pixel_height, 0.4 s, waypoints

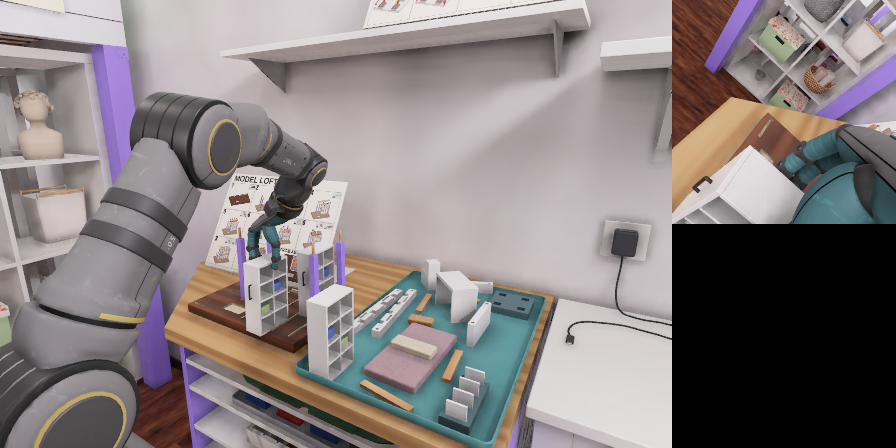R -144 277 757, 1 100 -7, -78 6 62, 31, tips 12 15 105, 20 59 106, 5 58 106. Base. Camera 438, 0 26 97, 100 2 0

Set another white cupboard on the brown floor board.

R263261160500500497497t500502500i499498499m500500500 B500500500
